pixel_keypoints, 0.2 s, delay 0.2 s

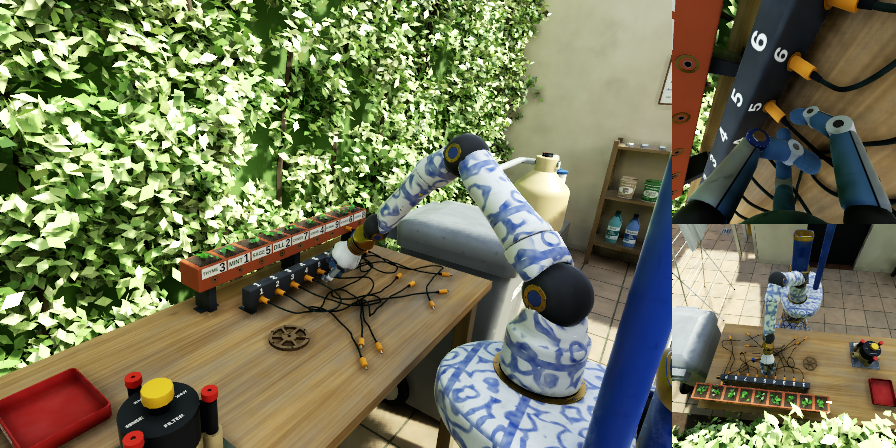R -27 150 1295, -55 56 62, 56 80 -23, 26, tips 0 29 102, 15 8 146, -15 8 146. Base. Camera 602, 4 -95 -32

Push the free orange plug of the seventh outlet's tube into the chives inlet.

R515531486490554488497569489t500500500i499499501m501499500 B500500500
